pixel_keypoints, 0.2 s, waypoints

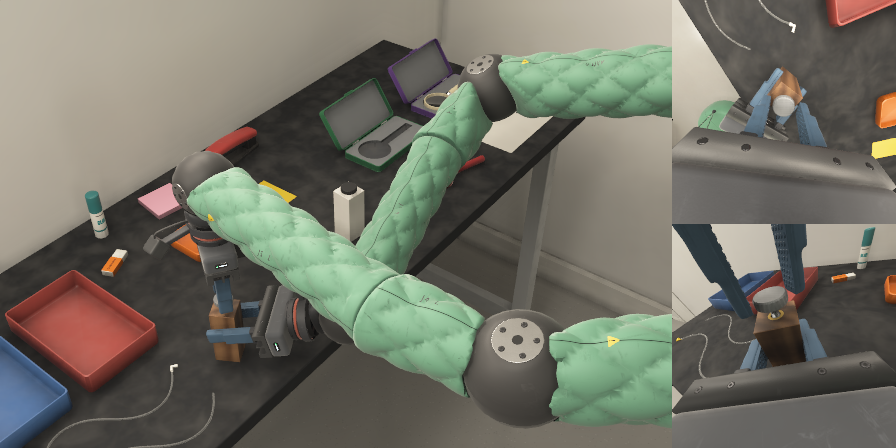R -181 157 1282, -96 10 26, 14 -63 77, 40. L -171 107 1240, 2 78 63, -29 -60 75, 37. Camera 986, -3 -78 -63

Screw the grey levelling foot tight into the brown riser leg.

R456640500380665503387631497 L377514501375592496398618505
